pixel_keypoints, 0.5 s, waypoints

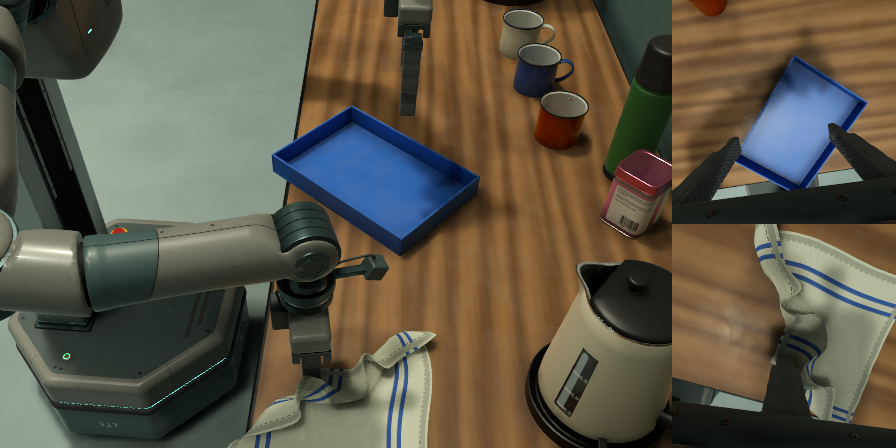R -33 204 943, 1 71 70, 10 70 -71, 0. L 117 -230 1122, 0 71 71, -8 70 -71, 128. Camera 1624, 0 -71 -70

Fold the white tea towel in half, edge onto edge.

R443602534447672533448694530 L576187500570328500571252500
